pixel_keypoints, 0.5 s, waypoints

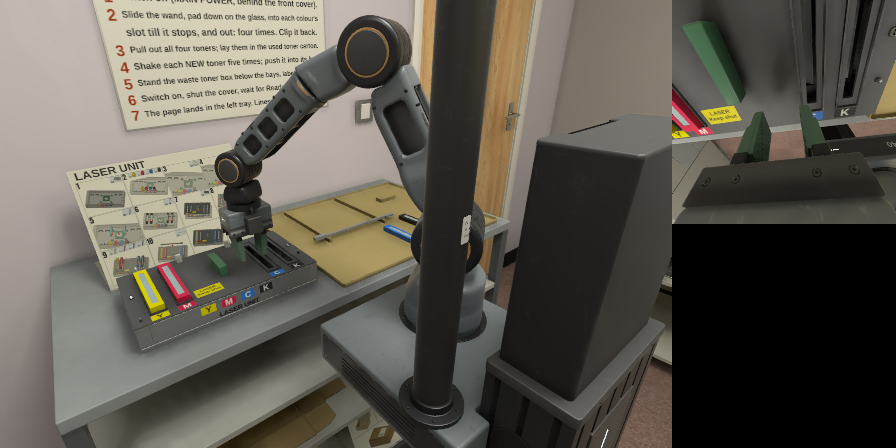R -186 58 829, 3 91 40, 81 -26 53, 38. Base. Camera 495, -4 -91 -40

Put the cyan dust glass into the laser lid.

R492436602485512598504502595 B500500500
